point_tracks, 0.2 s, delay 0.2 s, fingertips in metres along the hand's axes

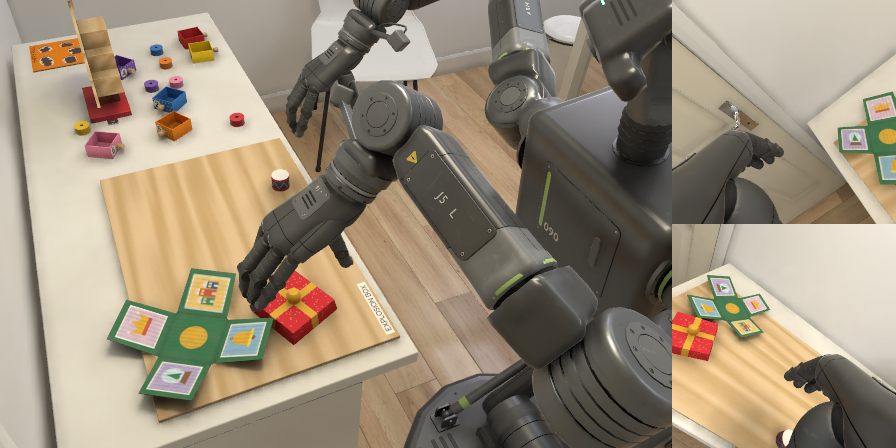R -12 -180 1113, 3 75 66, -92 28 -28, 96, tips 15 -12 123, 21 106 124, 4 106 125, -13 107 122, -28 104 102. L -43 56 740, -1 73 69, 93 -25 28, 96, tips 15 12 123, 21 -106 124, 4 -106 125, -13 -107 122, -28 -104 102. Base. Camera 1664, 1 -72 -69
0: (325.6, 57.4, 1.033)
1: (358.2, 112.8, 1.129)
2: (297.3, 128.4, 1.096)
3 thumb: (0.015, -0.012, 0.123)
4 index: (0.021, 0.106, 0.124)
5 middle: (0.004, 0.106, 0.125)
6 ring: (-0.013, 0.107, 0.122)
7 little: (-0.028, 0.104, 0.102)
10: (294.2, 193.5, 0.657)
11: (343.8, 258.2, 0.756)
12: (249.9, 285.1, 0.724)
13 thumb: (0.015, 0.012, 0.123)
14 index: (0.021, -0.106, 0.124)
15 middle: (0.004, -0.106, 0.125)
16 ring: (-0.013, -0.107, 0.122)
17 little: (-0.028, -0.104, 0.102)
base: (0.000, 0.000, 0.000)

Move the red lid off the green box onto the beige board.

0: (310.4, 99.1, 1.041)
1: (346.0, 148.9, 1.137)
2: (287.6, 170.2, 1.100)
10: (294.5, 193.4, 0.657)
11: (343.8, 258.2, 0.756)
12: (249.9, 285.0, 0.724)
